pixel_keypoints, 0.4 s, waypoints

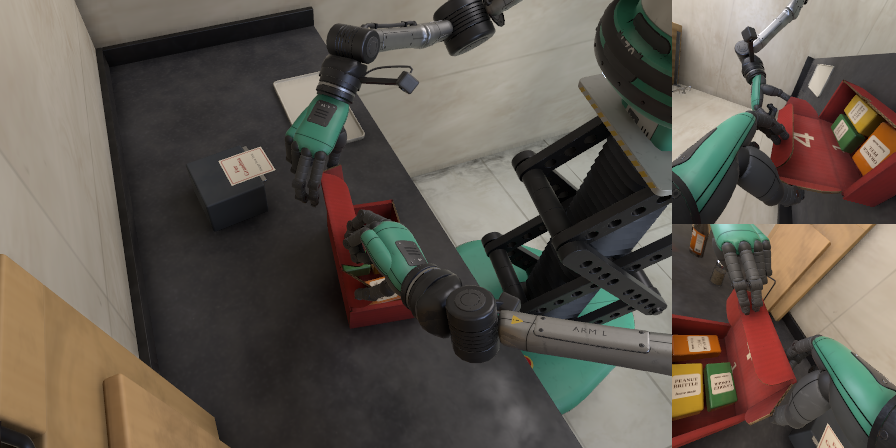R -24 -62 808, -8 75 66, -47 56 -69, 57, tips 13 10 124, 24 82 126, 6 82 125, -10 40 66, -21 39 59. L 33 53 706, -57 25 78, 10 97 -24, 66, tips 14 -3 124, 24 -84 125, 6 -85 125, -10 -40 66, -21 -39 60. Base. Camera 743, 0 -61 -79

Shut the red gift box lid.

R496352493499438485480466496t505505500i500500500m500500500r500500500l500500500 L583510523528576523522505517t502492501i500498500m500499500r500500500l500500499 B500500500
